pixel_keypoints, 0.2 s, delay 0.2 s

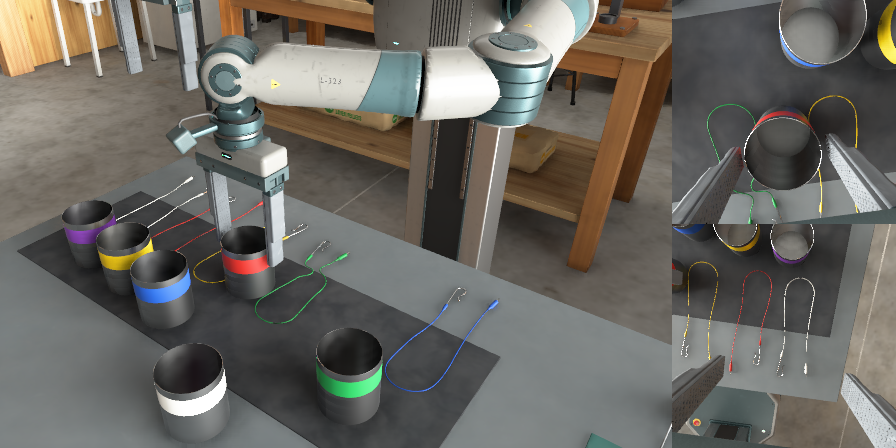R -286 -246 944, 0 84 54, -81 -32 50, 128. L -128 29 846, 0 84 54, -80 -32 50, 91. Camera 555, 0 -84 -54

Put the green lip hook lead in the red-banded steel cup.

R313159500356288500297262500 L440380481415476482474513482
